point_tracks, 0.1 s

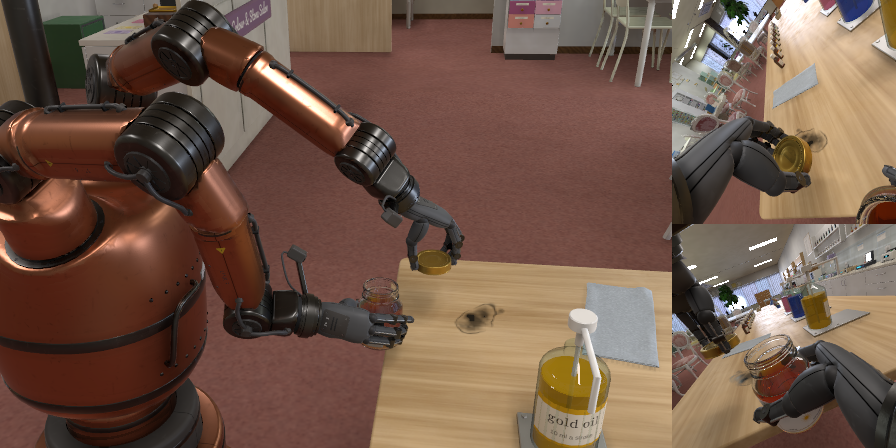R 76 137 1041, 65 -1 76, 73 30 -62, 65, tips 11 0 105, 17 82 106, 3 74 106, -11 77 102. L 152 58 1061, 2 89 45, -96 14 -23, 50, tips 14 -10 105, 18 -73 105, 3 -74 105, -10 -68 102. Camera 664, -3 -89 -45
0: (333.0, 321.1, 0.950)
1: (363.1, 301.2, 1.067)
2: (405.4, 322.0, 1.014)
3: (0.011, 0.000, 0.105)
4: (0.017, 0.082, 0.106)
5: (0.003, 0.074, 0.106)
6: (-0.011, 0.077, 0.102)
10: (434.4, 190.1, 1.007)
11: (410.3, 262.9, 1.054)
12: (451.8, 256.0, 1.069)
13: (0.014, -0.010, 0.105)
14: (0.018, -0.073, 0.105)
15: (0.003, -0.074, 0.105)
16: (-0.010, -0.068, 0.102)

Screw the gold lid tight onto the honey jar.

0: (323.4, 307.4, 0.980)
1: (346.9, 289.1, 1.099)
2: (383.6, 301.9, 1.063)
3: (0.013, 0.037, 0.103)
4: (0.017, 0.063, 0.109)
5: (0.003, 0.059, 0.103)
6: (-0.011, 0.068, 0.102)
10: (408.0, 168.6, 1.009)
11: (390.3, 242.6, 1.054)
12: (420.3, 234.7, 1.075)
13: (0.016, -0.053, 0.089)
14: (0.017, -0.046, 0.101)
15: (0.004, -0.057, 0.102)
16: (-0.009, -0.062, 0.101)
